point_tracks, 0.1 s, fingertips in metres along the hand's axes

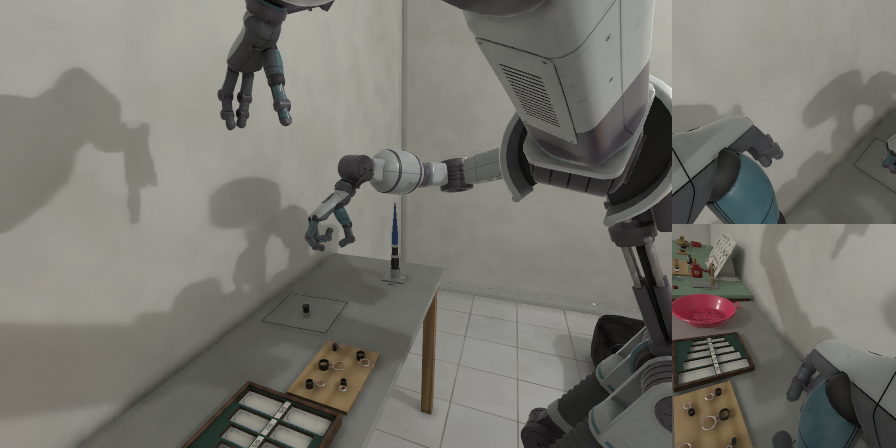R -10 72 984, 16 99 2, -95 16 -26, 24, tips 24 27 134, 25 89 135, 8 55 93. L -145 -200 657, 5 96 28, 77 15 -63, 119, tips 21 14 152, 30 -130 154, 6 -130 154. Camera 622, -5 -96 -28
0: (324.5, 206.5, 0.982)
1: (338.8, 247.0, 0.990)
2: (323.9, 249.9, 0.979)
3 thumb: (0.024, 0.027, 0.134)
4 index: (0.025, 0.089, 0.135)
5 middle: (0.008, 0.055, 0.093)
10: (251.2, 47.1, 0.623)
11: (283.2, 115.3, 0.613)
12: (236.7, 118.6, 0.700)
13 thumb: (0.021, 0.014, 0.152)
14 index: (0.030, -0.130, 0.154)
15 middle: (0.006, -0.130, 0.154)

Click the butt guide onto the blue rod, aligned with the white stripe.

0: (323.5, 226.9, 0.982)
1: (338.7, 266.9, 0.990)
2: (324.5, 270.5, 0.973)
3 thumb: (0.024, 0.028, 0.134)
4 index: (0.025, 0.090, 0.135)
10: (251.2, 47.5, 0.623)
11: (283.2, 115.6, 0.613)
12: (236.7, 119.0, 0.700)
